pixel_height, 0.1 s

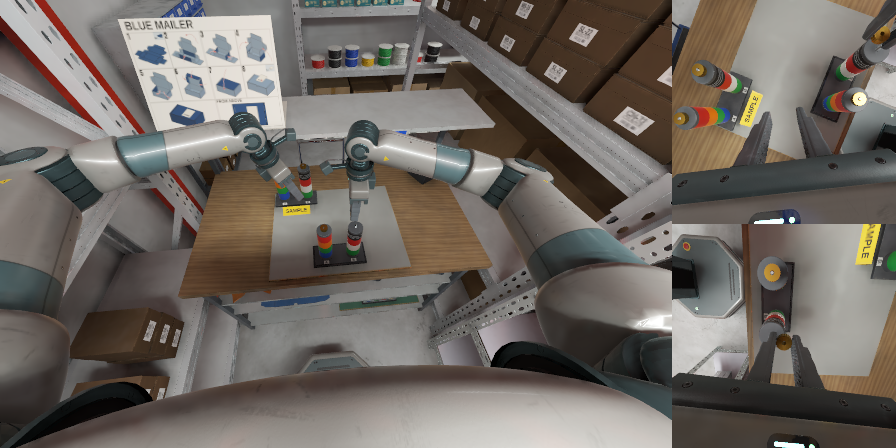R 58 556 443, 0 100 1, 0 -1 100, 24. L -133 538 517, 27 94 19, 58 0 -81, 40. Base. Head -5 54. Camera 798, 0 81 58, 100 0 0

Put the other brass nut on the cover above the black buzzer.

R356217244499492500493 L292189263503476497500 B500500500
